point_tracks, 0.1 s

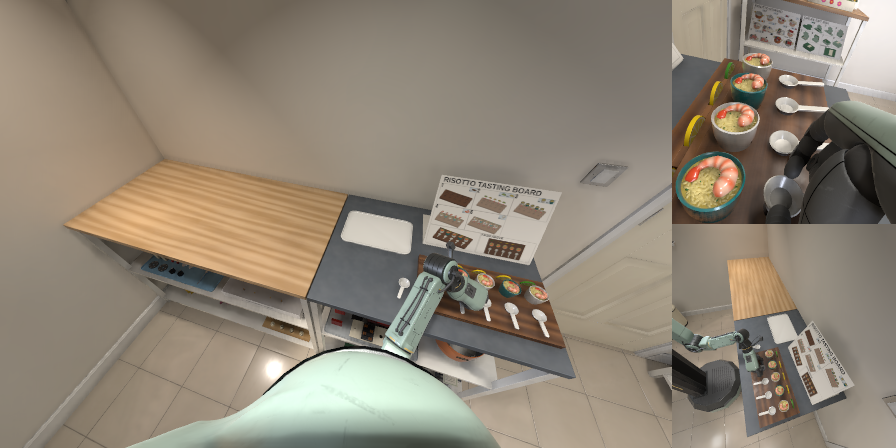R 440 243 787, 17 39 90, 86 40 -33, 18, tips 22 30 129, 23 81 131, 8 54 76, -13 51 68. Base. Camera 787, 0 -68 -73
0: (473.5, 287.8, 0.679)
1: (454.5, 289.5, 0.794)
2: (465.9, 294.9, 0.781)
3: (0.022, 0.030, 0.129)
4: (0.023, 0.081, 0.131)
5: (0.008, 0.054, 0.076)
6: (-0.013, 0.051, 0.068)
base: (0.000, 0.000, 0.000)

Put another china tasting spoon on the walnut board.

0: (471.5, 289.4, 0.684)
1: (455.9, 291.4, 0.796)
2: (462.8, 294.7, 0.788)
3: (0.022, 0.034, 0.127)
4: (0.024, 0.073, 0.128)
